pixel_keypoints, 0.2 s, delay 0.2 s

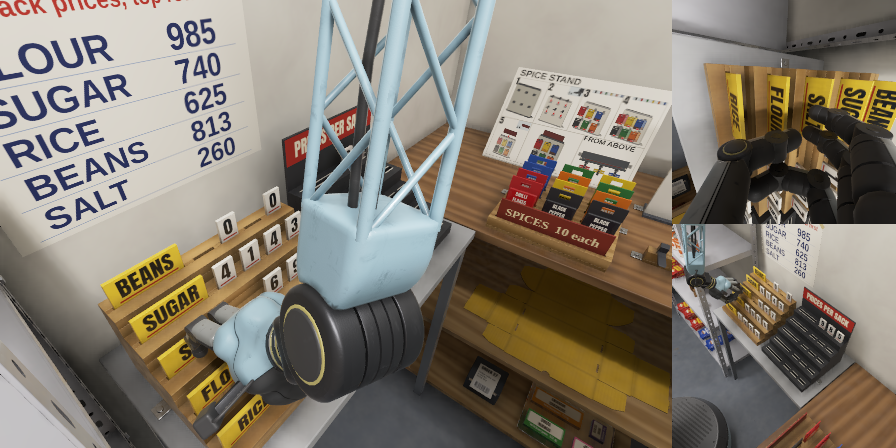R -131 181 482, -51 37 78, -60 -80 -1, 2, tips 0 10 162, 30 41 178, 0 36 179, -30 -25 119. Camera 1364, 1 -80 -61

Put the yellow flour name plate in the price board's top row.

R430714493403732494393712494t500500501i500500500m500500500r500500500
